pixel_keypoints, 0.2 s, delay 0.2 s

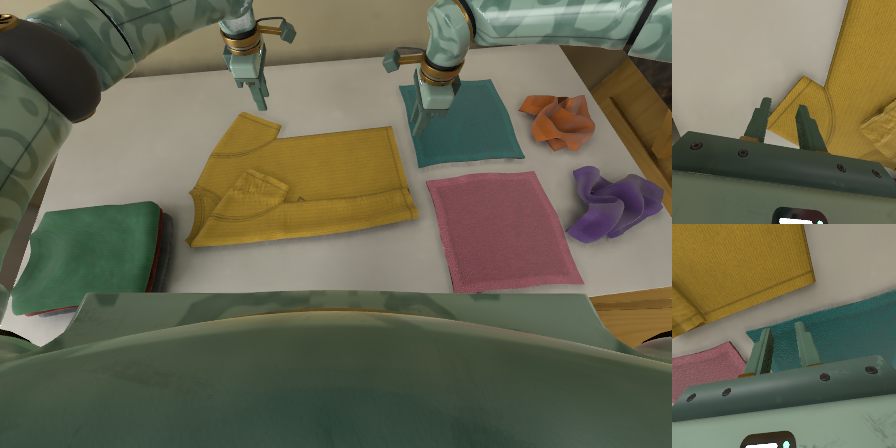R 182 -223 560, 1 37 93, -1 -93 37, 29. L -172 -295 589, 0 37 93, 0 93 -37, 33. Base. Head 0 69. Camera 1289, 0 -36 -93

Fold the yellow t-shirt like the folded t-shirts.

R576276547563359538559334537 L391247527411334522411309521 B500500500
